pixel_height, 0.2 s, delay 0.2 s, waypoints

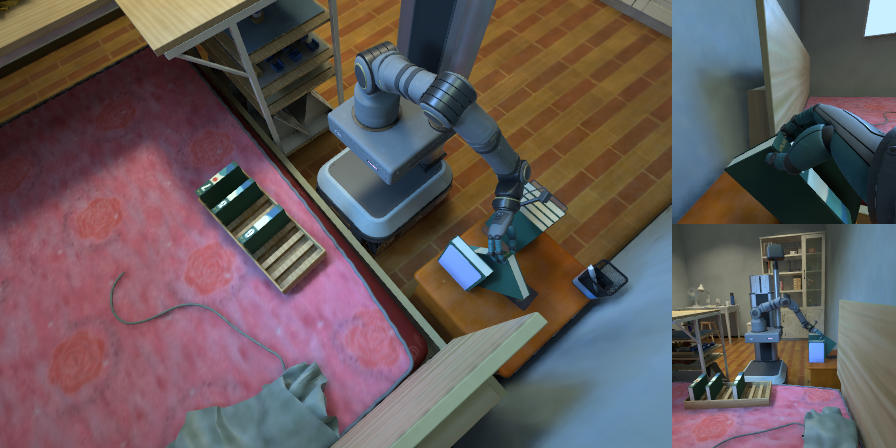R 367 842 259, 29 59 -76, -83 -24 -51, 21, tips 14 22 104, 18 56 105, 3 56 106. Base. Camera 1135, -7 92 40, 100 8 0

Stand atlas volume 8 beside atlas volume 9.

R489241284500500500485t500526490i500483494m501490496 B500500500
